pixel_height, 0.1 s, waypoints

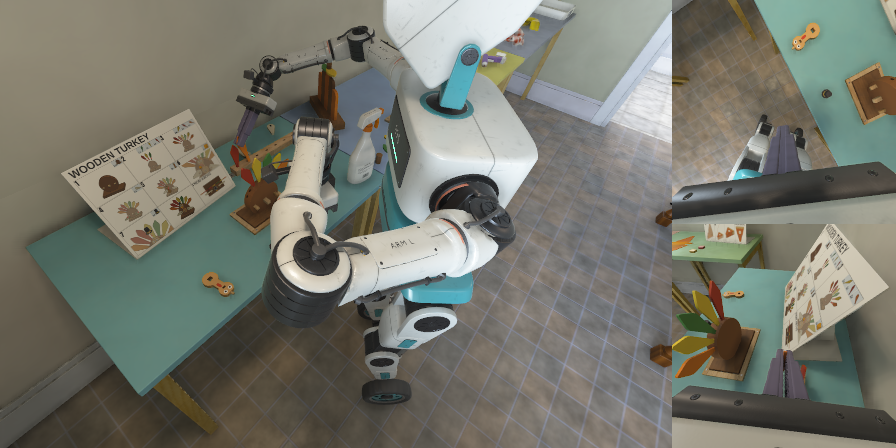R -270 672 922, -37 69 -63, -80 11 59, 4. L -14 596 493, 0 100 0, -51 0 86, 0. Base. Camera 820, 6 75 66, 100 -7 0

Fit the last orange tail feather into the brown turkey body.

R236145153507497491496 L310230224500500500501 B500500500
